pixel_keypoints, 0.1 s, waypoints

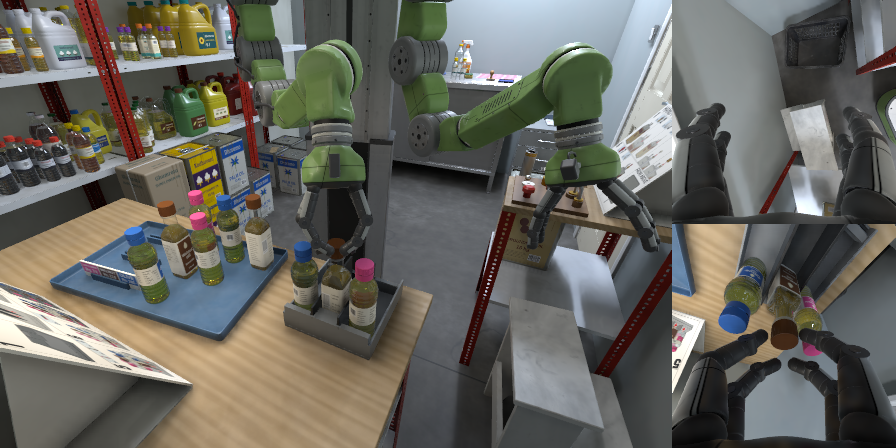R 0 35 506, 4 99 11, 100 -4 4, 34, tips 18 -25 146, 18 25 147, -18 12 143, -18 -11 143. L 401 24 533, 20 97 15, -68 3 73, 126, tips 18 74 147, 18 -74 147, -18 -74 147, -18 74 147. Base. Camera 472, -1 -86 -52

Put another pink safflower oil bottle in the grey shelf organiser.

R497414502480534501519532501t500497500i500504500m500513504r500486504 L742410500 B500500500
